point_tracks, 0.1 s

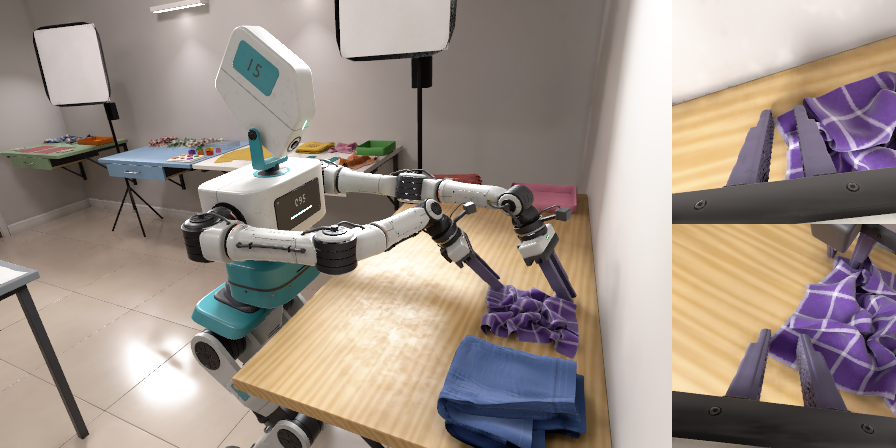R 408 147 1061, 72 67 18, -13 39 -91, 31. L 546 171 974, 48 88 2, -60 35 -72, 25. Base. Camera 1369, -8 -92 -38
0: (462.9, 249.7, 1.039)
1: (491.8, 275.3, 1.084)
2: (496.2, 285.5, 1.038)
10: (542.6, 251.1, 0.972)
11: (564.8, 300.2, 0.958)
12: (568.6, 291.2, 0.990)
base: (0.000, 0.000, 0.000)

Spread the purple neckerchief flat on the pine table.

0: (463.8, 250.8, 1.040)
1: (492.7, 276.5, 1.084)
2: (497.1, 286.5, 1.039)
10: (542.9, 252.3, 0.973)
11: (564.9, 301.3, 0.959)
12: (568.7, 292.3, 0.991)
